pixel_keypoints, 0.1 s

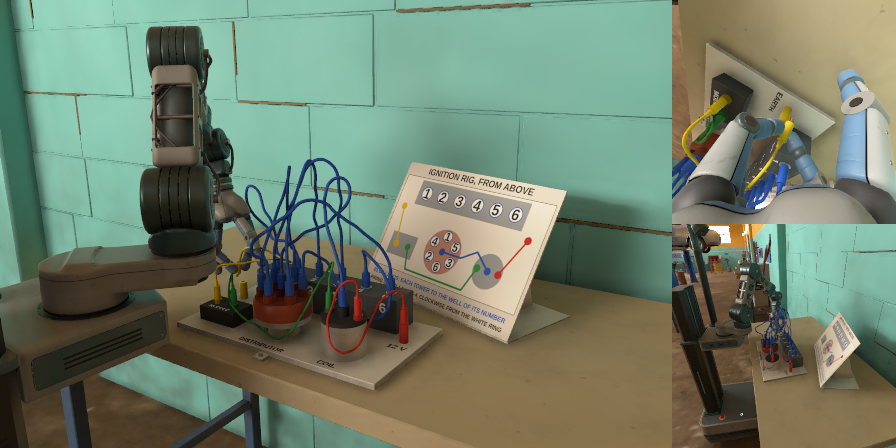R -210 88 1404, 24 97 0, 76 -19 62, 7, tips 0 -12 157, 98 0 156, 0 14 158, -98 0 155. Base. Camera 529, -2 -96 -27

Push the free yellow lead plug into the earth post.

R387478504401557494408554491t500509495m500484491r499500500 B500500500
